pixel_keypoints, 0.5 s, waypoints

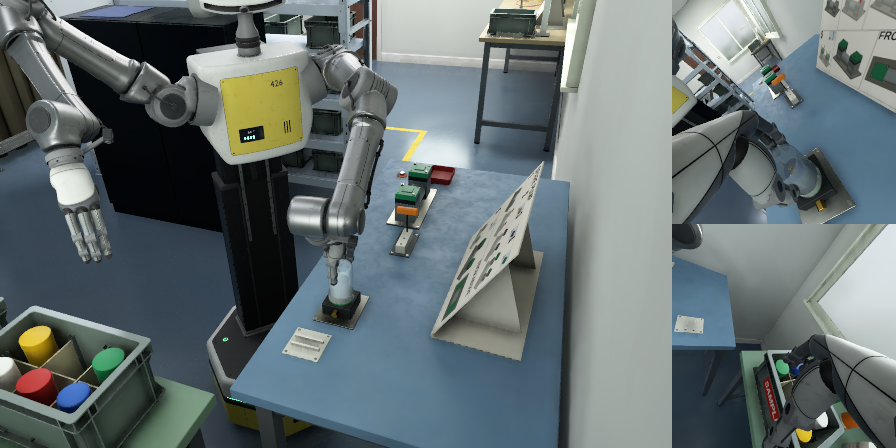R -463 26 1037, 4 85 53, 44 46 -77, 104, tips 9 -10 133, 25 112 135, 7 113 135, -11 113 131. L 10 106 1204, 4 85 53, -34 51 -79, 51, tips 13 -17 134, 25 -85 135, 5 -84 135, -11 -43 68. Base. Camera 841, -4 -85 -53

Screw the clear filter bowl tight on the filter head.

R246438500261497500267543500 L501501500497578507509558494t500479496i499512498m502512497r500499494 B500500500
